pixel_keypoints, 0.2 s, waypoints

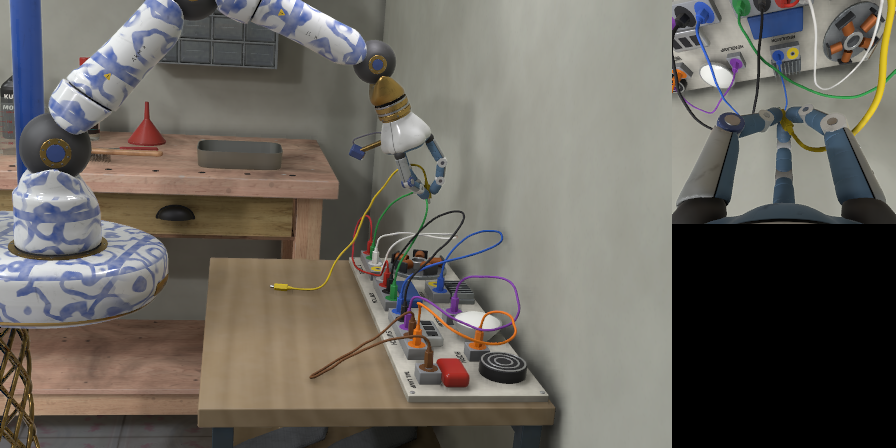R 164 -62 1498, 39 86 33, 47 -49 73, 7, tips 0 -11 144, 10 6 145, -10 6 145. Base. Camera 562, 6 -96 -27

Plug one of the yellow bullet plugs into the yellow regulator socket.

R571403509589492518596477518t500514492i472490480m528489480 B500500500
